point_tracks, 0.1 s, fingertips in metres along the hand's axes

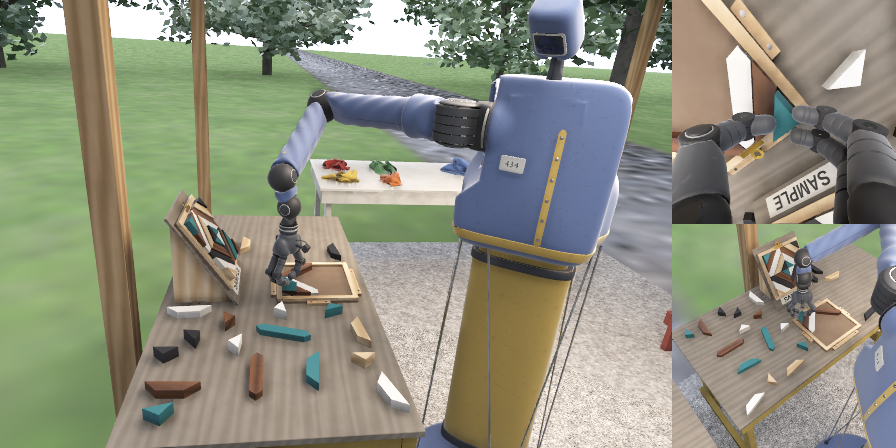R -165 191 1591, -7 93 36, -60 25 -76, 17, tips 0 -21 159, 15 19 161, -15 18 160. Base. Camera 1659, 6 -93 -35
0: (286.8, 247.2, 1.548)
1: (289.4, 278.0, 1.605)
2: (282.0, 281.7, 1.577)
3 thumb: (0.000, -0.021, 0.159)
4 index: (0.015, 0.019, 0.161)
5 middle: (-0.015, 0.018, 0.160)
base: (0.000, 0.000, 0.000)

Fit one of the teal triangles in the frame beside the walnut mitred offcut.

0: (285.5, 249.0, 1.543)
1: (287.9, 279.7, 1.599)
2: (283.4, 282.2, 1.583)
3 thumb: (0.000, -0.015, 0.156)
4 index: (0.015, 0.013, 0.158)
5 middle: (-0.015, 0.013, 0.157)
base: (0.000, 0.000, 0.001)
